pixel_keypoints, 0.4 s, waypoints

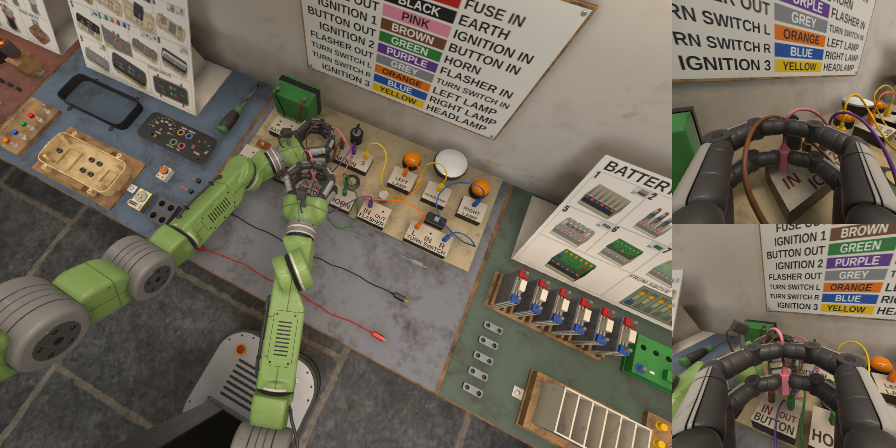R -50 -128 728, 12 -88 46, 99 11 -6, 0, tips 19 -7 131, 18 5 132, -18 12 131, -18 -11 130. L -11 -238 844, 86 -47 21, 51 81 -29, 0, tips 18 7 131, 18 -5 132, -18 -11 130, -18 11 130. Base. Camera 790, -1 -34 -94

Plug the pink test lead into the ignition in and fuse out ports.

R468481502473412502481414502t500517486i500473478m500475481r500524483 L455398514497373516493365516t500482486i500526478m500524482r500476482 B500500500
